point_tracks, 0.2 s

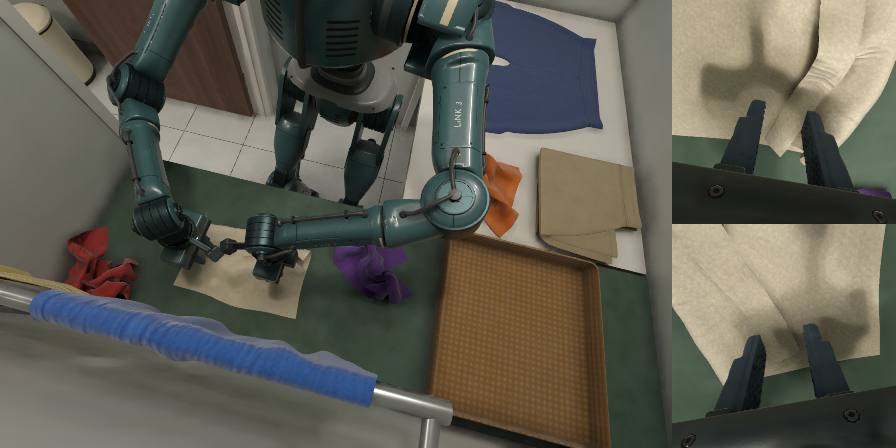R -308 65 714, -5 35 93, -26 90 -35, 32. L -128 94 712, -4 35 94, 26 -90 35, 31. Base. Camera 1530, 5 -36 -93
0: (180.6, 234.4, 0.602)
1: (207.0, 240.7, 0.723)
2: (197.8, 261.4, 0.705)
10: (271.8, 249.3, 0.600)
11: (283.4, 253.2, 0.721)
12: (276.2, 273.9, 0.703)
base: (0.000, 0.000, 0.000)

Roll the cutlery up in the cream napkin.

0: (174.3, 243.7, 0.588)
1: (203.5, 245.6, 0.711)
2: (191.6, 272.8, 0.688)
10: (267.0, 260.4, 0.584)
11: (280.8, 259.4, 0.708)
12: (271.2, 287.2, 0.685)
